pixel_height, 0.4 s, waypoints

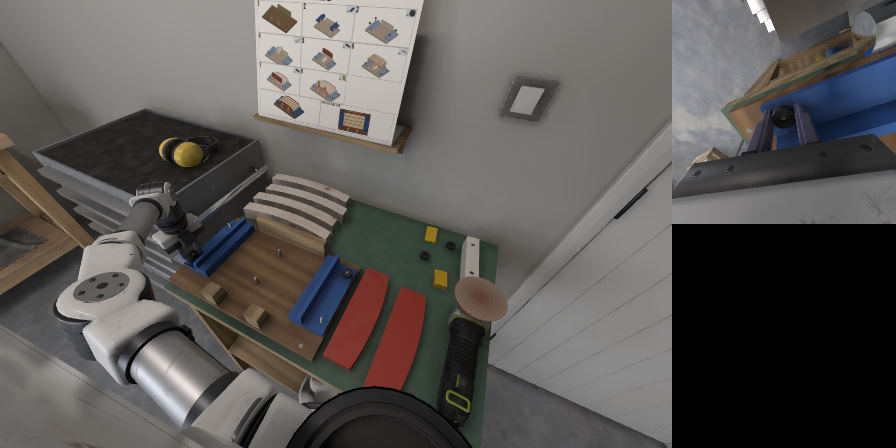R -424 617 488, 0 100 0, 59 0 81, 29. Base. Head 22 45. Camera 662, 0 71 71, 100 0 0

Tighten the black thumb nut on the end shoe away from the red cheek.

R192254045500532500515 B500500500 E500500
